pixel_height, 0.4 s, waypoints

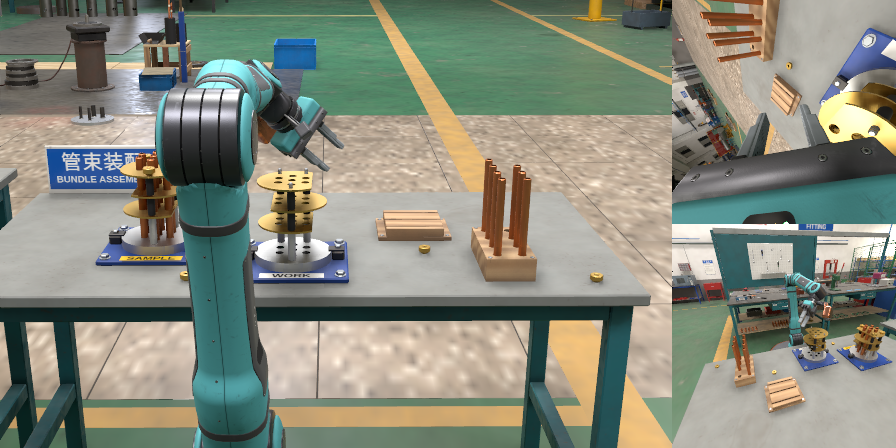R -12 435 1721, 63 67 40, -53 74 -40, 44. Base. Camera 680, 0 32 95, 100 0 0

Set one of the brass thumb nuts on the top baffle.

R384180176466495548500 B500500500
